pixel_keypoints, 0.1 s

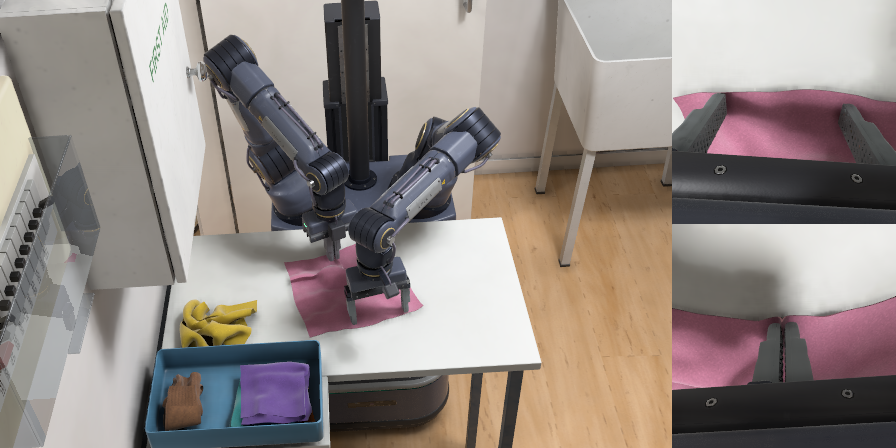R -7 65 1852, 5 75 66, 91 -30 27, 2. L 87 177 1715, 9 74 67, -97 22 -11, 97. Base. Camera 2169, -5 -75 -66

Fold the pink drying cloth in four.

R493482501492545501500542500 L534569501514640501564622500 B500500500
